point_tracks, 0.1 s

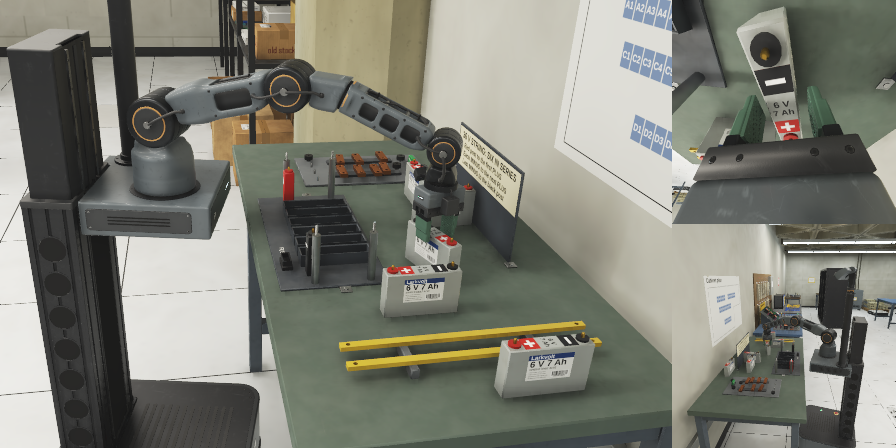R 213 16 1502, -5 91 42, 87 -17 46, 54. Base. Camera 739, 4 -90 -42
0: (440.4, 178.2, 1.451)
1: (420.1, 233.5, 1.485)
2: (448.1, 227.5, 1.519)
base: (0.000, 0.000, 0.000)

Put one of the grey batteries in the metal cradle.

0: (439.3, 183.8, 1.456)
1: (421.5, 238.5, 1.493)
2: (445.7, 233.0, 1.522)
